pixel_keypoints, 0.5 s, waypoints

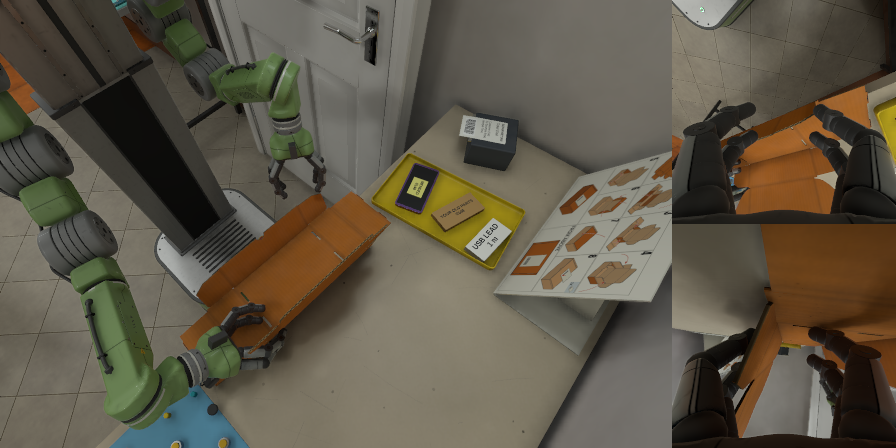R -139 212 743, 68 -23 70, -69 -52 50, 55, tips 18 -36 147, 18 35 146, -18 36 147, -18 -36 146. L -86 -90 855, 9 74 67, 98 -20 8, 64, tips 18 40 147, 18 -40 147, -18 -40 146, -18 40 146. Base. Camera 1578, -4 -50 -87

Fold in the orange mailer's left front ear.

R380693518444671515420633519t500499500i500507502m500500500r500507499 L478382585500449550465453557t500500500i500500500m500500501r500500500 B500500500
